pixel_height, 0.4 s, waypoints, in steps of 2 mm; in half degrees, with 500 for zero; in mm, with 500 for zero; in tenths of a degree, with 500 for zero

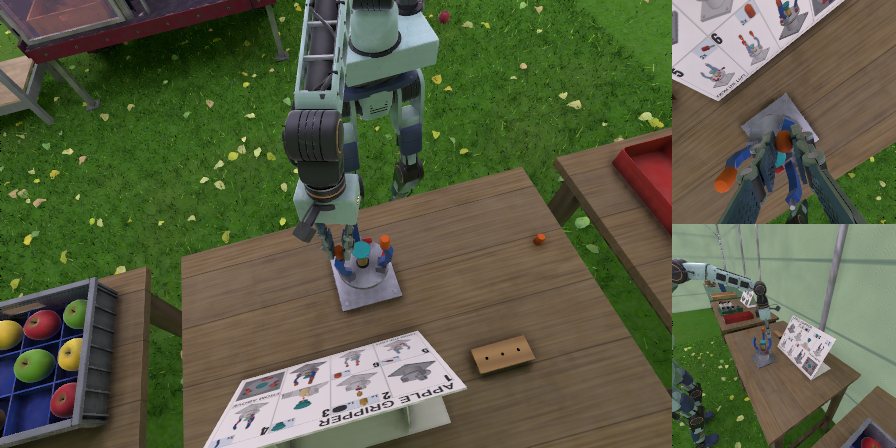R -70 633 308, 0 99 -12, -99 2 14, 19. Base. Camera 1725, -10 86 50, 99 12 0

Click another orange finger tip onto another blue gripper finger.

R339251539498501502481
